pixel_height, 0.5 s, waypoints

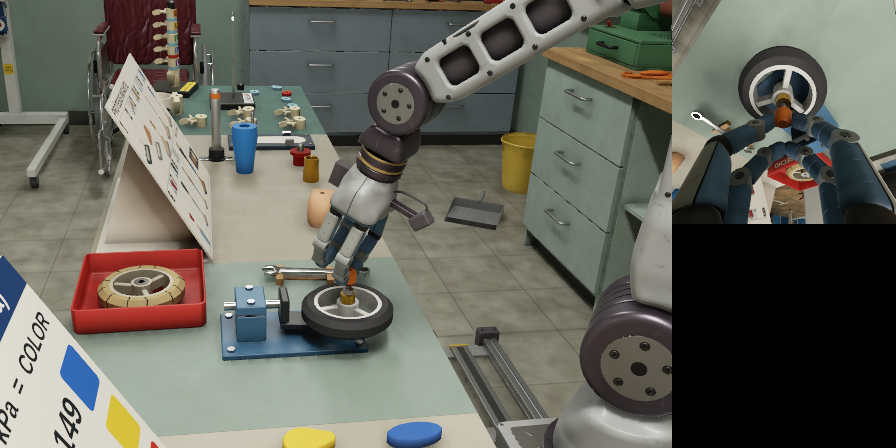R 21 438 885, -29 95 15, -47 0 -88, 13, tips 18 -15 146, 18 14 146, -18 6 146, -18 -4 146. Camera 551, 2 39 92, 100 -4 0

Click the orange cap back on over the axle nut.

R336262114500500500504t500498500i500502500m500502500r500498500
